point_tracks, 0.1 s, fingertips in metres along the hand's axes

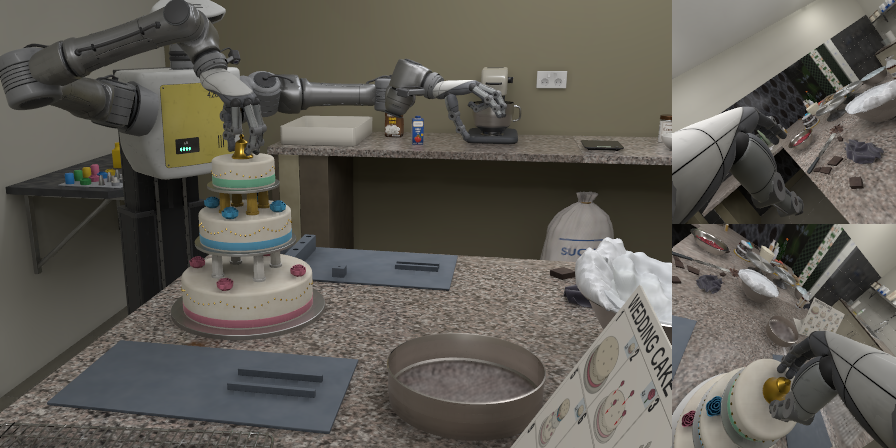R -179 -150 1373, 1 96 27, 70 18 -69, 42, tips 14 22 134, 26 80 136, 7 79 135, -11 44 71. L 348 -239 1717, 49 87 -8, -68 44 58, 89, tips 10 2 134, 26 -104 135, 7 -103 136, -11 -43 72. Base. Camera 547, -1 -96 -26
0: (238.2, 80.7, 1.341)
1: (231.5, 142.9, 1.394)
2: (251.3, 146.3, 1.351)
3 thumb: (0.014, 0.022, 0.134)
4 index: (0.026, 0.080, 0.136)
5 middle: (0.007, 0.079, 0.135)
6 ring: (-0.011, 0.044, 0.071)
10: (455.1, 80.2, 1.726)
11: (462.7, 134.6, 1.748)
12: (499.1, 110.8, 1.685)
13 thumb: (0.010, 0.002, 0.134)
14 index: (0.026, -0.104, 0.135)
15 middle: (0.007, -0.103, 0.136)
16 ring: (-0.011, -0.043, 0.072)
base: (0.000, 0.000, 0.000)

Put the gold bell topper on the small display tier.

0: (237.6, 64.8, 1.334)
1: (231.0, 127.9, 1.387)
2: (250.7, 130.8, 1.345)
10: (455.1, 80.2, 1.726)
11: (462.7, 134.6, 1.748)
12: (499.2, 110.8, 1.685)
16 ring: (-0.011, -0.043, 0.071)
